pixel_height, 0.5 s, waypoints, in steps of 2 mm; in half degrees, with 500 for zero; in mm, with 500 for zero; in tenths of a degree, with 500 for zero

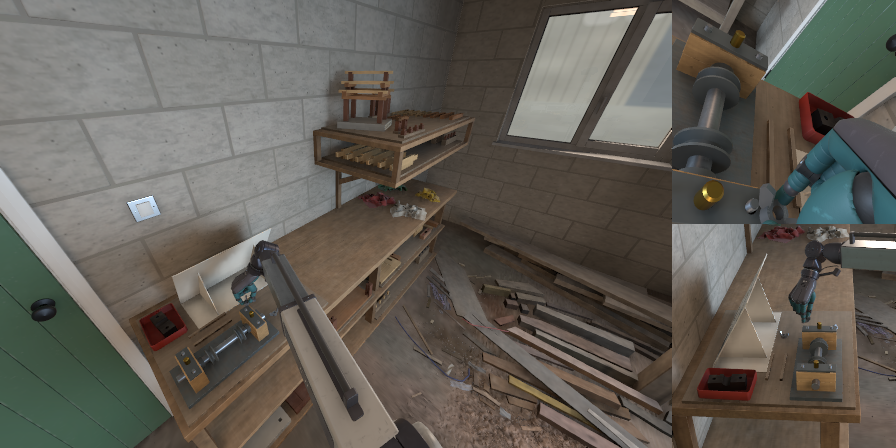R -347 748 634, 0 100 1, -92 1 -39, 0, tips 16 35 121, 15 64 122, 7 32 72, -8 28 66, -17 30 57. Base. Camera 1685, 0 53 85, 100 0 0

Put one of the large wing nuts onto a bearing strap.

R243304467499500500500t501510497i501489497m500500498r500500498l501501499 B500500500
